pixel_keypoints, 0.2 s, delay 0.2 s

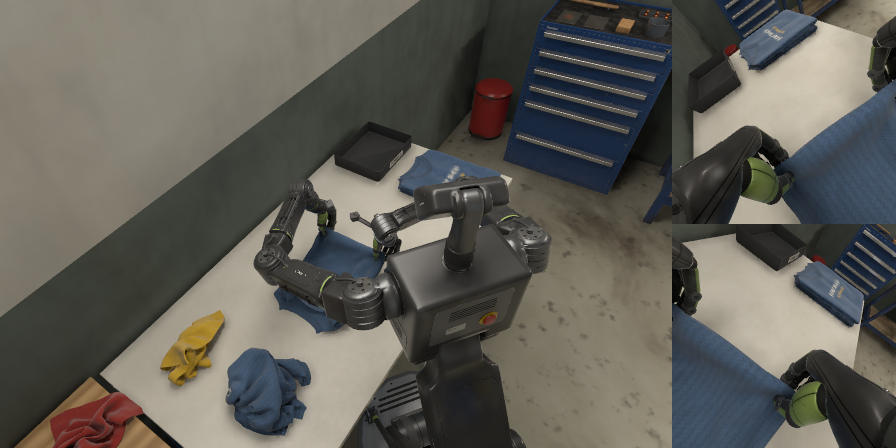R 137 107 1525, -19 78 60, 48 -46 75, 4, tips 17 40 123, 20 60 125, 5 58 125, -13 55 122, -28 56 109. L -33 28 1611, 0 87 50, -62 39 -68, 5, tips 16 -39 123, 21 -59 125, 4 -59 125, -13 -55 122, -28 -56 110. Base. Camera 1294, -6 -68 -73

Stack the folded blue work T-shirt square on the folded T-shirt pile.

R549496477539539484541536479t500513495i500490497m500496498r500500499l500500500 L485458475486504481489502477t501487495i499510496m501504498r501501500l500500500 B500500500
